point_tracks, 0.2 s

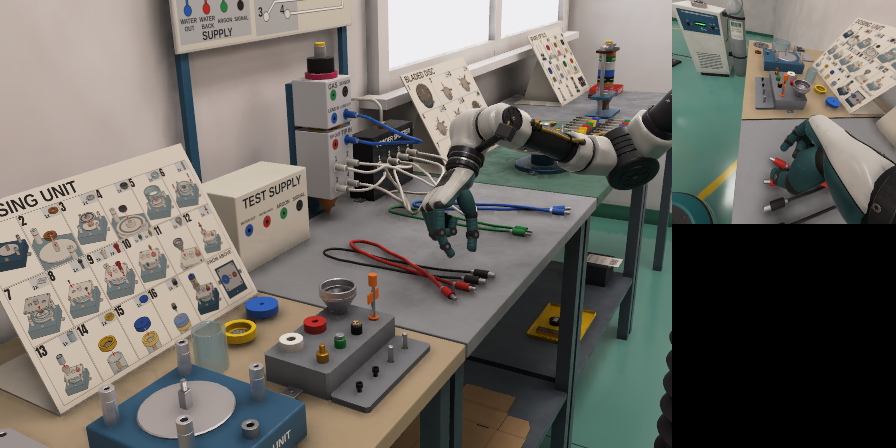R 213 39 1216, 24 97 -3, -87 20 -45, 17, tips 15 24 124, 15 69 125, 6 43 74, -10 40 66, -22 39 60. Base. Camera 548, -4 -94 -34
0: (441.9, 178.1, 1.220)
1: (467.7, 243.6, 1.224)
2: (450.5, 248.2, 1.208)
3: (0.015, 0.024, 0.124)
4: (0.015, 0.069, 0.125)
5: (0.006, 0.043, 0.074)
6: (-0.010, 0.040, 0.066)
7: (-0.022, 0.039, 0.060)
base: (0.000, 0.000, 0.000)

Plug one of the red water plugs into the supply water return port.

0: (436.3, 180.6, 1.228)
1: (462.7, 245.4, 1.232)
2: (445.4, 250.3, 1.215)
6: (-0.010, 0.040, 0.065)
7: (-0.021, 0.039, 0.060)
base: (0.001, -0.001, 0.000)
